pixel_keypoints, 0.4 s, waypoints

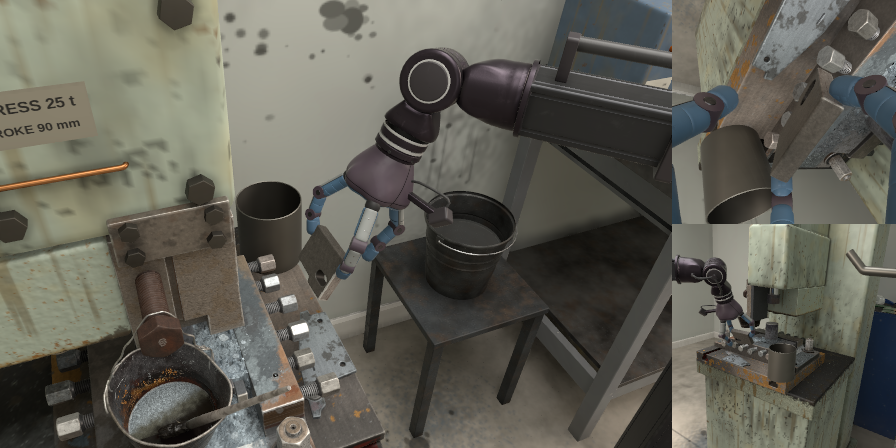R 9 32 759, -42 79 44, -82 -13 -56, 78, tips 0 -44 147, 43 18 147, -44 23 147. Camera 636, 4 -78 -63

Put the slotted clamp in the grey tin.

R551371456534498455481485463t500500500i468505493m536494491
